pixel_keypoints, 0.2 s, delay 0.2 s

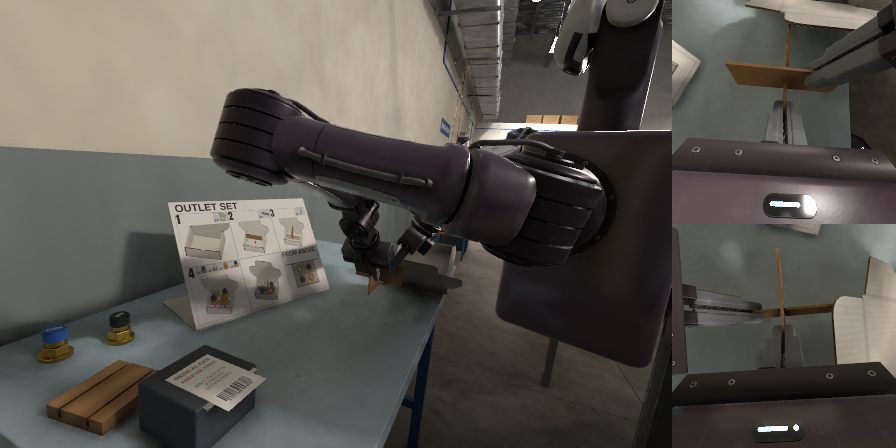R 144 108 872, -52 78 36, 42 -13 90, 2. L 95 127 852, 23 64 73, 90 15 -41, 2. Base. Camera 391, 8 -98 -18

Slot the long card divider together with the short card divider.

R582516503554570507555568499 L529530499540574501534573497 B500500500
